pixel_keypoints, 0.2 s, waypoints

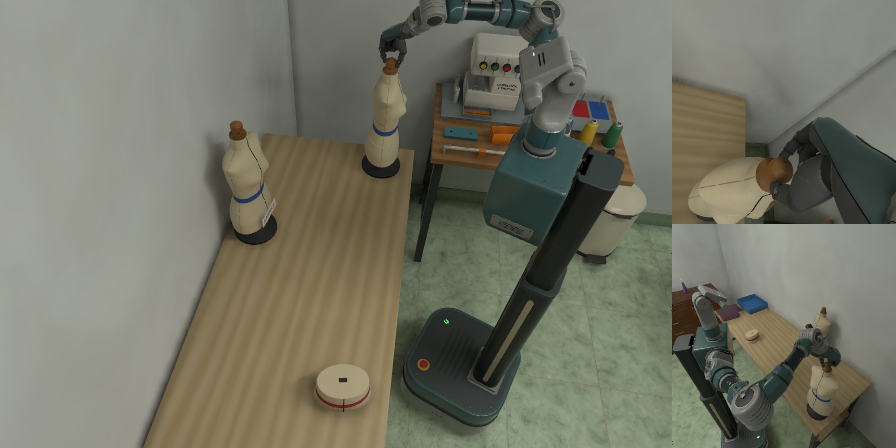R 168 -498 1534, -2 64 77, -77 -50 40, 17, tips 12 24 124, 16 68 126, 6 45 62, -10 43 56, -22 42 51. Base. Camera 2113, 0 -63 -78

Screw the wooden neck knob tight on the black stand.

R558191489560252488548243491t500495499i500504499m500500500r500499500l501499501 B499500500
